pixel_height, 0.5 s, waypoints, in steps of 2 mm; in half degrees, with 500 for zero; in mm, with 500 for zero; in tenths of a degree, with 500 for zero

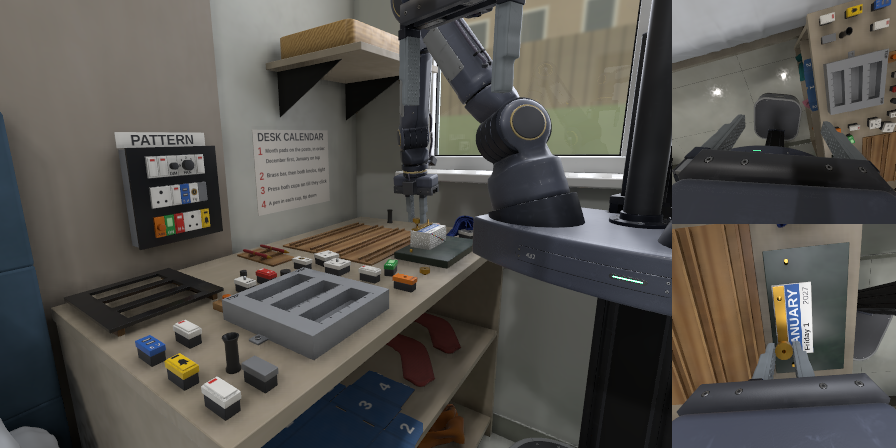R 220 210 1011, 9 99 10, 78 0 -62, 24. L 124 -54 419, 0 100 0, -54 0 84, 110. Base. Camera 1093, -1 21 98, 100 3 0

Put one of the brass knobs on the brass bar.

R416221436500500500494 L450087573500500500500 B500500500
